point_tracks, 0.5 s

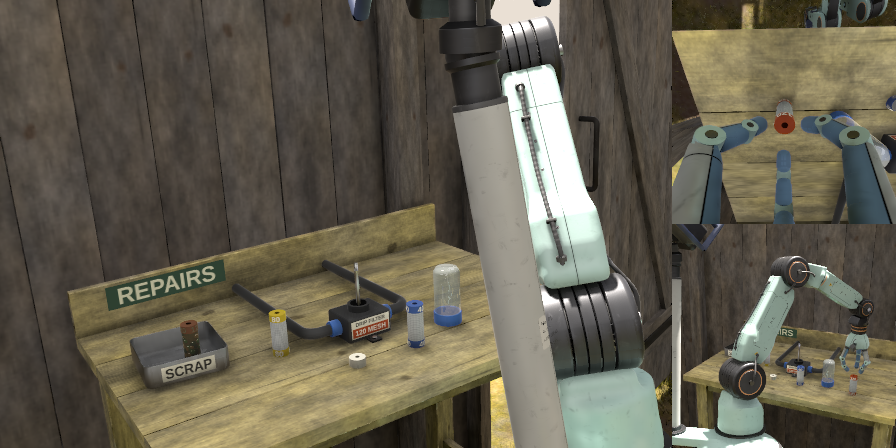R 333 62 1440, 8 96 27, -100 7 2, 45, tips 0 -30 146, 26 15 146, -27 15 147. Base. Camera 1426, -7 -96 -28
0: (506.1, 194.7, 1.407)
1: (523.6, 253.5, 1.439)
2: (490.1, 255.9, 1.440)
3: (0.000, -0.030, 0.146)
4: (0.026, 0.015, 0.146)
5: (-0.027, 0.015, 0.147)
base: (0.000, 0.000, 0.000)

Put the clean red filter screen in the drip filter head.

0: (504.2, 214.2, 1.421)
1: (517.5, 272.3, 1.453)
2: (492.6, 274.0, 1.454)
3: (0.000, -0.024, 0.145)
4: (0.019, 0.011, 0.145)
5: (-0.018, 0.010, 0.145)
